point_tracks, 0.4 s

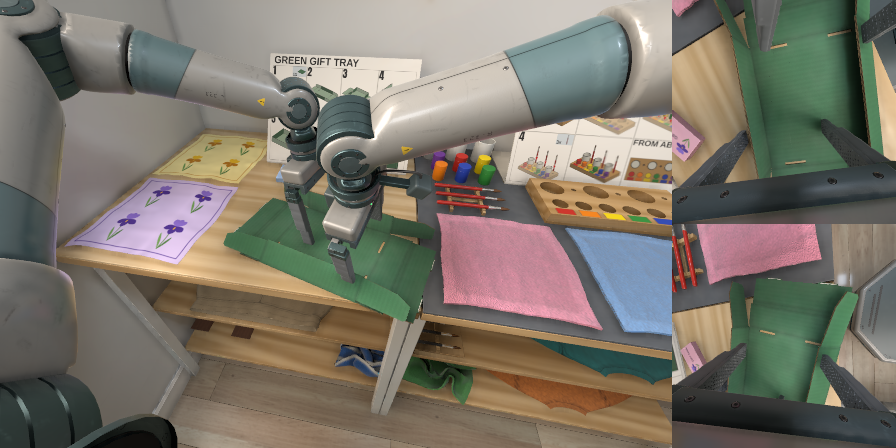R 50 38 533, 14 51 85, -41 81 -42, 128. L -28 -13 648, 15 73 66, -46 65 -61, 126. Base. Head 20 42. Camera 445, 0 -74 -67
0: (357.2, 207.6, 0.431)
1: (375.6, 211.9, 0.564)
2: (346.1, 278.2, 0.502)
10: (312.0, 172.7, 0.568)
11: (306.1, 239.2, 0.603)
12: (337.6, 198.5, 0.692)
base: (0.000, 0.000, 0.000)
head: (0.349, 0.734)

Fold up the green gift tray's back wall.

0: (357.2, 207.5, 0.432)
1: (375.7, 211.8, 0.565)
2: (346.3, 278.0, 0.503)
10: (310.8, 178.5, 0.574)
11: (306.2, 243.8, 0.612)
12: (337.2, 201.2, 0.698)
head: (0.349, 0.732)
